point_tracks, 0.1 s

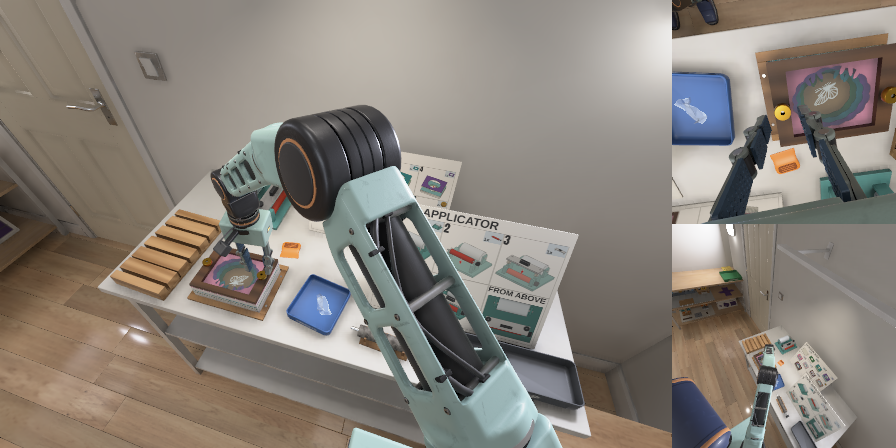R -199 105 794, -3 66 75, -99 -14 8, 40. Base. Head 17 46. Camera 766, 0 -70 -72
0: (248.9, 234.3, 0.703)
1: (268.4, 265.7, 0.791)
2: (245.8, 262.2, 0.796)
base: (0.000, 0.000, 0.000)
head: (0.300, 0.799)

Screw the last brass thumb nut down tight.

0: (248.3, 233.4, 0.707)
1: (268.9, 261.2, 0.801)
2: (245.3, 266.6, 0.789)
